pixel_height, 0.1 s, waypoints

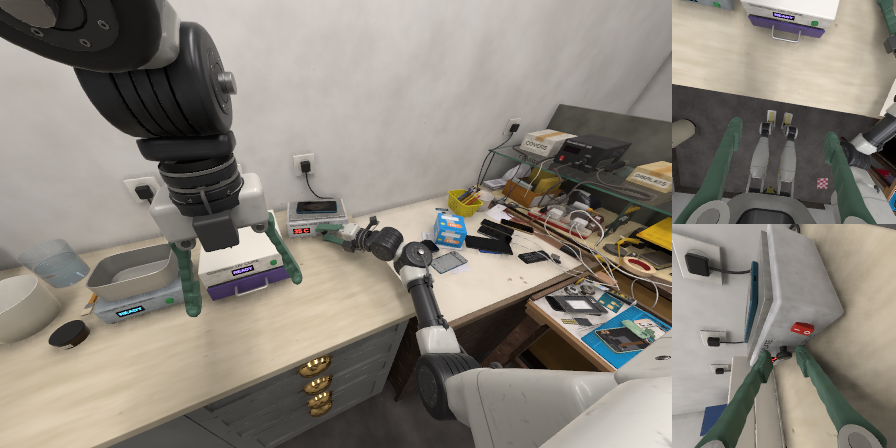R -42 513 607, -74 33 58, 45 89 7, 37. L -127 270 199, 0 100 0, 93 0 37, 124. Head -22 38. Camera 549, 0 61 79, 100 0 0

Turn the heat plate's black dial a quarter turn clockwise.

R324233037500500500504 L247286279 E501502
